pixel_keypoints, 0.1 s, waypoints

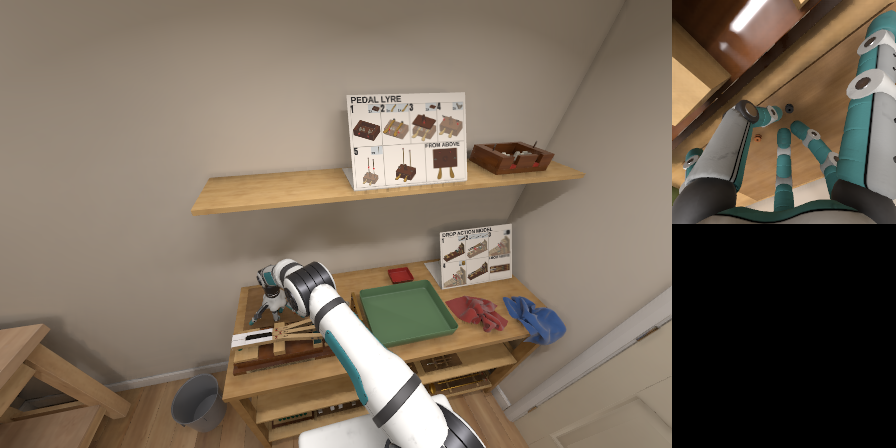R -259 402 1035, 0 80 60, -15 -59 79, 17, tips 0 -17 146, 109 -36 132, 9 14 146, -9 13 146, -112 -36 130. Base. Camera 1838, 0 -81 -59

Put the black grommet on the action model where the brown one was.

R436608499441640494441625504t500500500i502499498m501501501r499501501l498500498 B500500500
